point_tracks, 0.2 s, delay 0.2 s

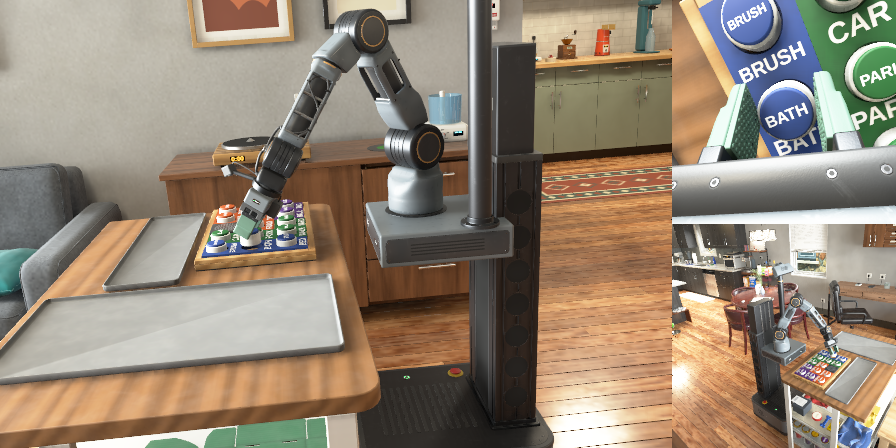R -204 8 1452, -47 82 34, 18 -29 94, 45. Base. Camera 1291, -7 -95 -29
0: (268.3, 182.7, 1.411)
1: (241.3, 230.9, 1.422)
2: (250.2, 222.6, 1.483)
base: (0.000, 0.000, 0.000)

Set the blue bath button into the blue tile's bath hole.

0: (269.7, 192.0, 1.417)
1: (242.0, 240.6, 1.423)
2: (252.2, 230.6, 1.493)
